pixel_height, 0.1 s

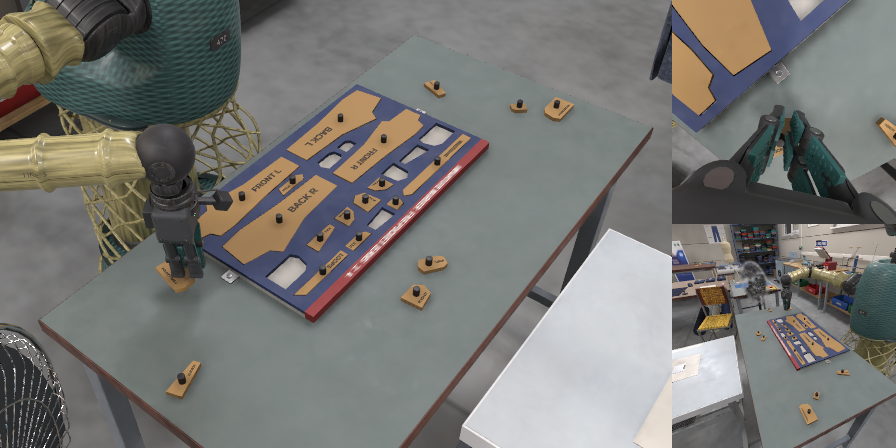R -249 944 857, 0 100 -1, -5 -1 -100, 11. Base. Camera 996, 0 71 71, 100 1 0

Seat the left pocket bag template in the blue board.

R201249065500508500489 B500500500
